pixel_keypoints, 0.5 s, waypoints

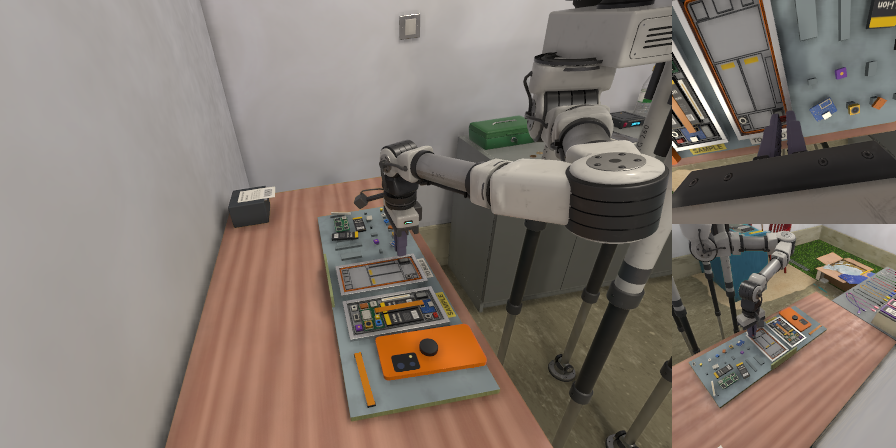R 151 57 813, 10 84 53, -14 -51 85, 9. Base. Camera 544, -11 -84 -53

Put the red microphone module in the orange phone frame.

R579493431580566440576557434 B500500500
